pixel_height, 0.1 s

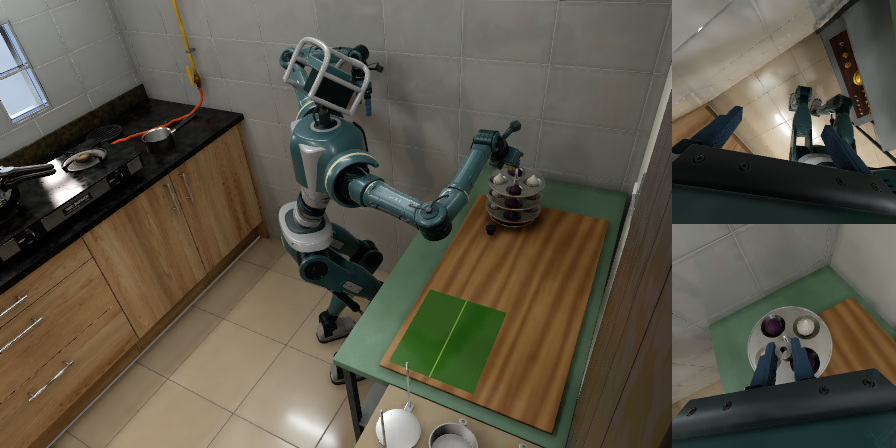R 450 895 1376, 52 71 48, 68 0 -73, 20. L 4 876 1861, 0 100 0, 28 0 -96, 110. Base. Camera 1143, -7 61 79, 99 12 0

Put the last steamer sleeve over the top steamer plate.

R512161248500500500494 B500500500
